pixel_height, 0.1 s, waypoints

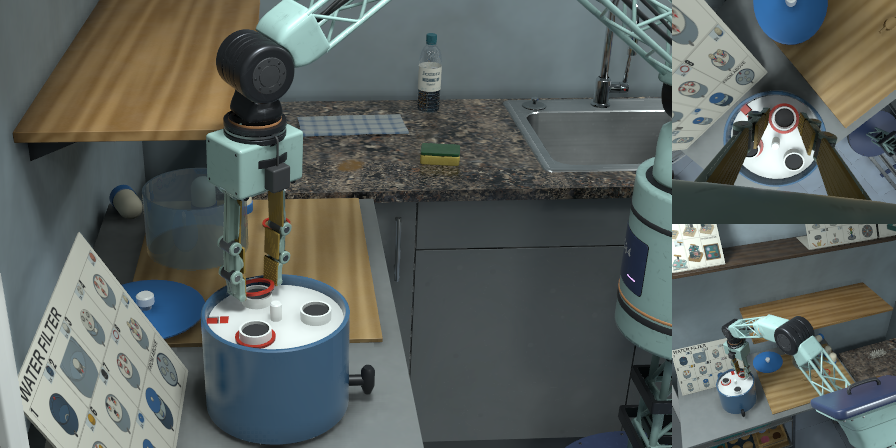R -121 755 1337, -3 100 4, 73 0 68, 58. Camera 946, 0 45 90, 100 0 0

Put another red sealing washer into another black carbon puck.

R254277188500500500486
